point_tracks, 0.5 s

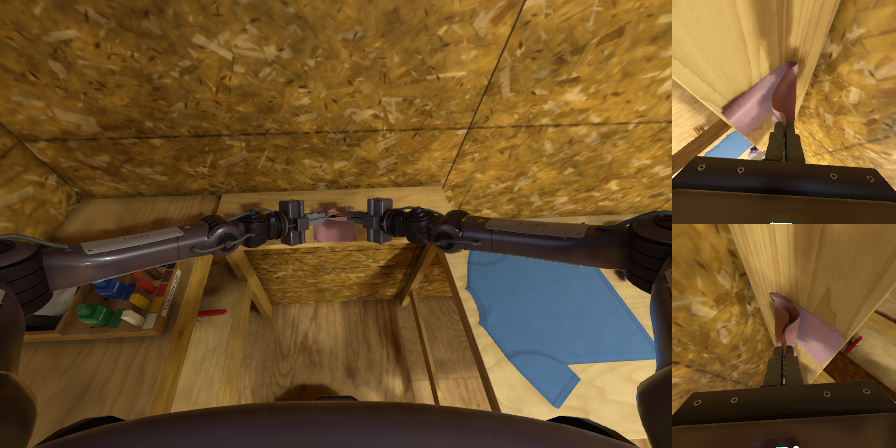R 45 -22 741, -69 -13 71, 2 98 19, 2. L -45 -19 738, 69 -15 71, -2 -98 -19, 2. Base. Head 0 52. Camera 1636, 0 -62 -79
0: (386.4, 220.5, 0.655)
1: (351.1, 211.3, 0.739)
2: (351.2, 219.1, 0.743)
10: (283.5, 222.7, 0.653)
11: (318.9, 212.5, 0.736)
12: (319.1, 220.3, 0.740)
base: (0.000, 0.000, 0.000)
head: (0.000, 0.900)

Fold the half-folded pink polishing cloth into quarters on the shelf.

0: (386.1, 234.6, 0.670)
1: (351.2, 223.2, 0.752)
2: (351.3, 230.0, 0.757)
10: (284.6, 238.8, 0.666)
11: (318.7, 225.3, 0.748)
12: (319.0, 232.1, 0.753)
head: (-0.001, 0.900)
